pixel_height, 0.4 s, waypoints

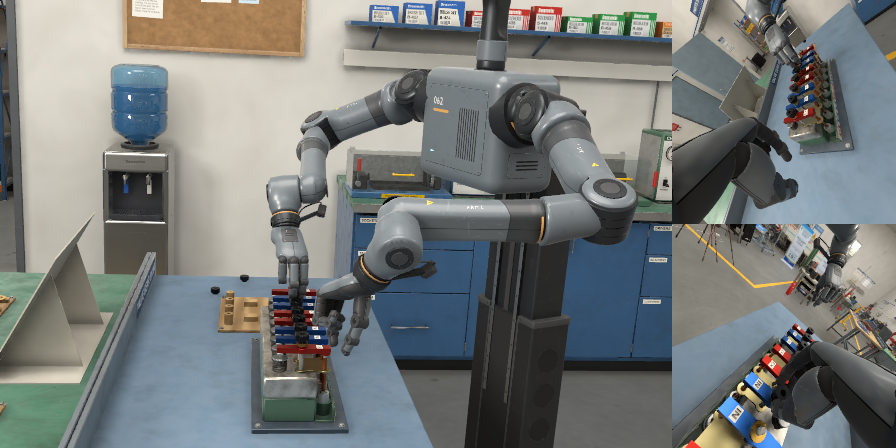R -60 539 1645, 0 100 1, 21 1 -98, 18, tips 17 31 123, 25 66 125, 6 65 124, -13 40 64. L 31 502 1263, -13 98 -11, 66 0 -75, 13, tips 16 -26 123, 25 -67 125, 6 -43 74, -13 -40 67. Base. Camera 719, 1 23 97, 100 -5 0

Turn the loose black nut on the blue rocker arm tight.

R294289180500588501484t501509498i500495499m500495499r500500496 L337341217500500500499t500500500i500501500m500500500r500500500 B500500500
